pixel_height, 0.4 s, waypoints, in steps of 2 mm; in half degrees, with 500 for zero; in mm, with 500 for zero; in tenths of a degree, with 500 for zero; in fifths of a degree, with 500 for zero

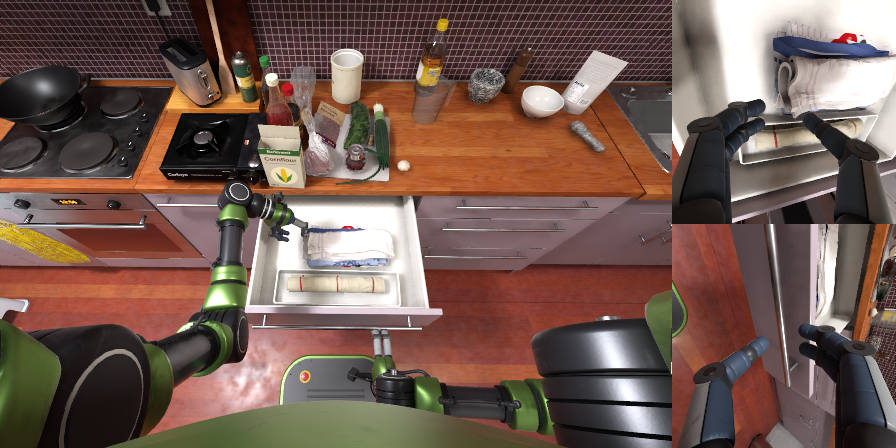R 112 830 113, 1 64 77, 1 -77 64, 32, tips 0 -25 146, 12 24 147, -12 24 147. L -133 820 431, 28 96 -1, 96 -28 -2, 41, tips 0 30 146, 12 -28 147, -12 -28 147. Base. Head 0 60. Camera 1682, 0 87 50, 100 0 0

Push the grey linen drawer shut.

R377340423506500500501t500500500i500500500m500500500 L287233438504512530539t500519500i500480500m500480500 B500500500 E500500
